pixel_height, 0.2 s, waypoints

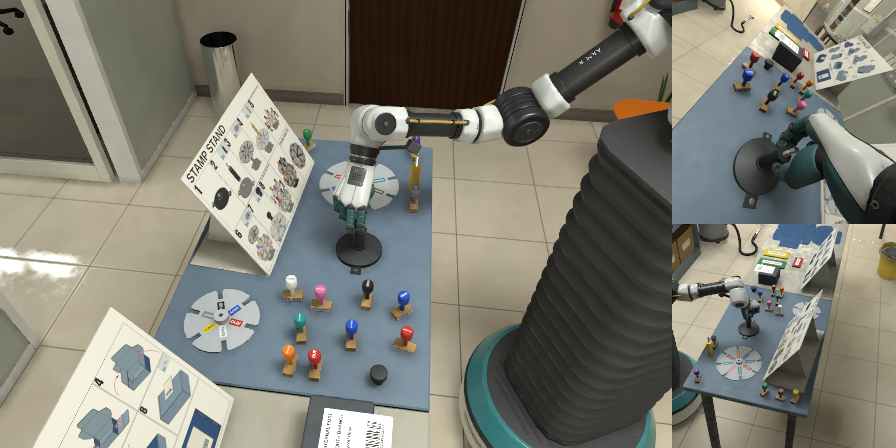R 42 797 797, 0 100 0, -34 0 -94, 22, tips 15 29 124, 24 67 126, 6 66 126, -9 40 66, -22 39 59. Base. Camera 888, -1 71 71, 100 1 0

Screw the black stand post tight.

R360222090500594501480t503529488i497481494m499483493r500500496l501500496 B500500500
